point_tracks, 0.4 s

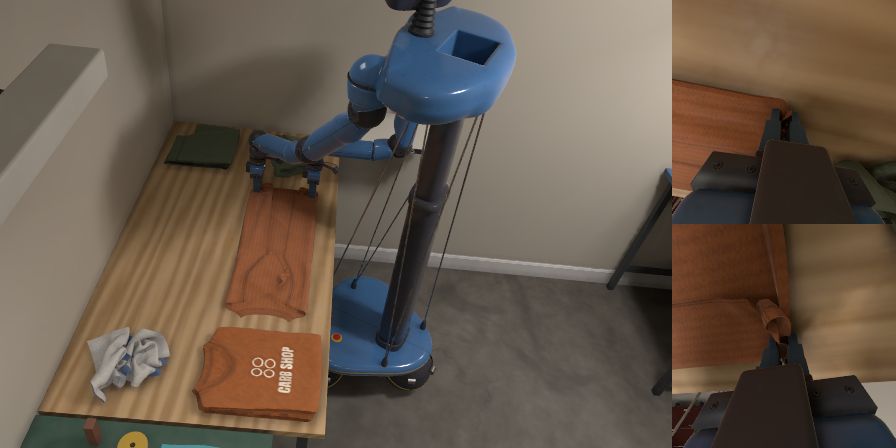R -98 -127 2344, -11 79 60, 2 -60 80, 14. L -322 -148 2335, -10 79 61, 3 -61 80, 14. Base. Camera 1479, 10 -74 -66
0: (313.7, 167.2, 2.272)
1: (310.9, 194.3, 2.331)
2: (311.4, 189.7, 2.358)
10: (257.0, 161.7, 2.262)
11: (257.0, 184.4, 2.348)
12: (255.8, 189.1, 2.321)
base: (0.000, 0.000, 0.000)

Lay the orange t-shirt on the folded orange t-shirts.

0: (313.4, 168.8, 2.269)
1: (311.0, 195.4, 2.331)
2: (311.4, 191.7, 2.353)
10: (256.9, 163.7, 2.259)
11: (256.7, 186.9, 2.342)
12: (255.8, 190.6, 2.320)
